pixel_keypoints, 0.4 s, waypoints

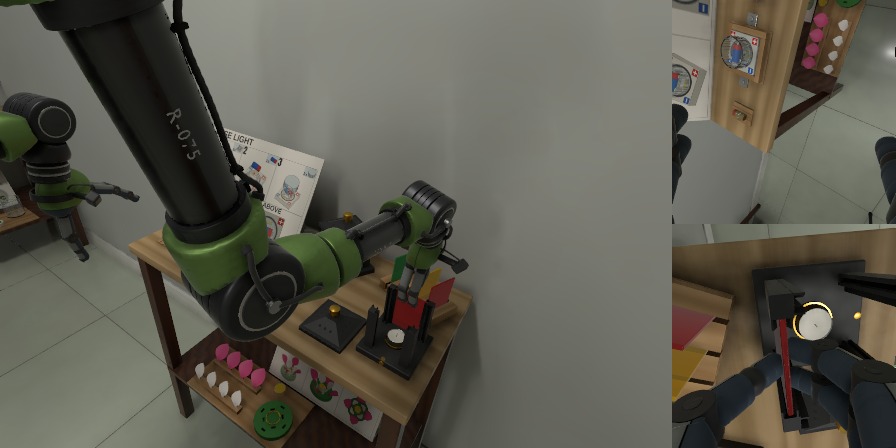R 157 151 778, -14 89 44, -55 30 -78, 0, tips 0 -8 145, 12 8 146, -12 8 146. L -470 0 768, 16 51 85, -39 82 -41, 126, tips 0 75 145, 12 -74 147, -12 -74 147. Camera 1457, 6 -85 -52

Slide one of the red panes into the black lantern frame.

R588529496577600500572608494t500497500i500503500m500504500
